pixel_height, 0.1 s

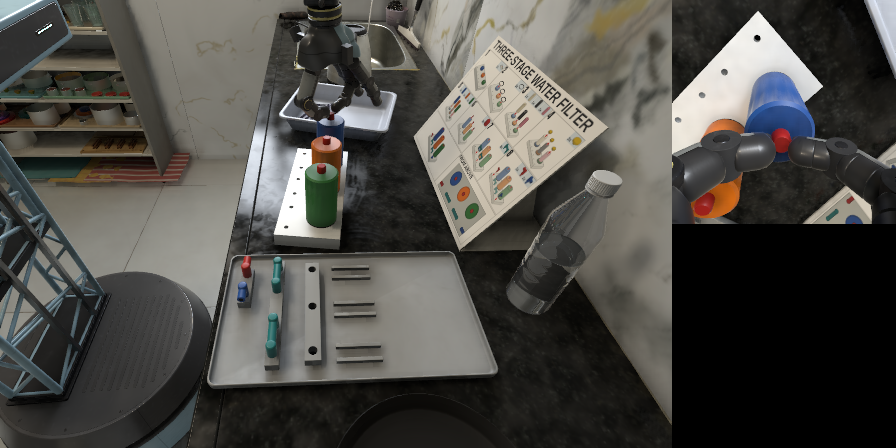R 1 361 719, 8 100 6, 76 -10 64, 8, tips 0 -18 158, 30 107 171, 0 13 160, -30 106 171. Base. Camera 516, 2 69 72, 100 -3 0

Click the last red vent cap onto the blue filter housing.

R330114149500500500492t500512494i500505497m500482489r500499500 B500500500
